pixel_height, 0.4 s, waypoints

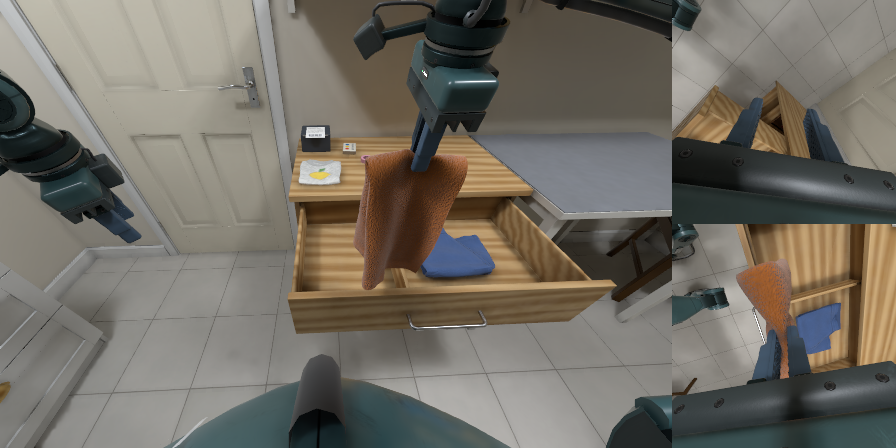R 115 148 308, -1 98 20, -6 -20 98, 10. L -352 262 298, 0 98 20, -62 -16 77, 49. Base. Head -3 41. Camera 604, 0 66 75, 100 0 0

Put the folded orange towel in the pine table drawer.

R418157456500500500496 L125223342 B500529500
